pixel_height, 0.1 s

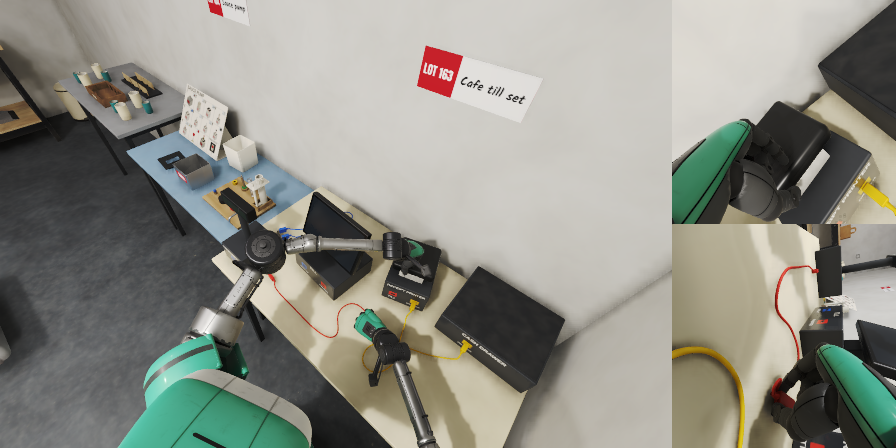R 136 950 426, 32 78 54, -85 -2 53, 2, tips 14 35 123, 16 61 124, 7 44 67, -9 40 59, -21 40 53. L 258 814 554, 4 100 0, -73 3 -68, 15, tips 15 -26 125, 15 -70 126, 7 -43 74, -10 -40 66, -21 -39 60. Base. Camera 963, 2 74 68, 100 -2 0

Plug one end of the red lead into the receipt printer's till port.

R371322011499500500498t503521492i504477491m500500498r500501498l500501499 L406271126497500505501t500500500i500500501m500500500r500500500l499500500 B500500500
